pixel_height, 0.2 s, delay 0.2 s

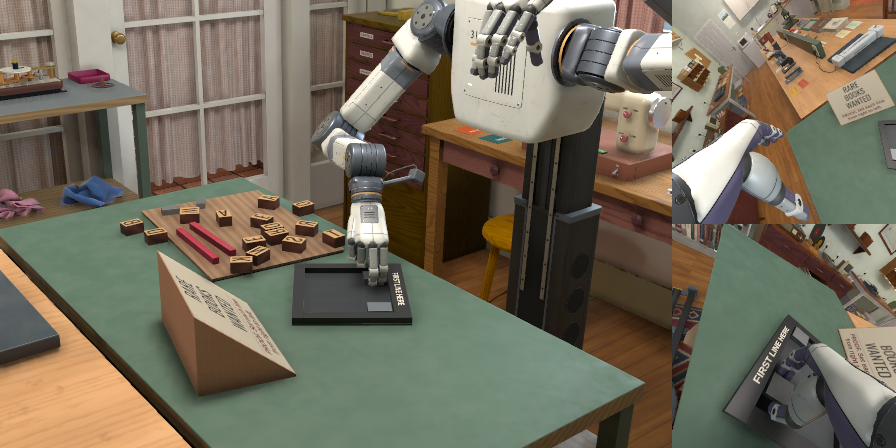R 83 722 1543, 0 100 5, 5 5 -100, 41, tips 15 19 125, 23 74 125, 6 75 125, -10 41 62, -22 40 56. L 245 244 1221, 0 100 0, 80 0 60, 96, tips 15 12 123, 21 -106 124, 4 -106 125, -13 -107 122, -28 -104 102. Base. Camera 744, 0 37 93, 100 -1 0

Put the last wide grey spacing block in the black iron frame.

R373267029520499502499t500500500i500500500m500500500r500500503l500500502 L508062500 B500500500
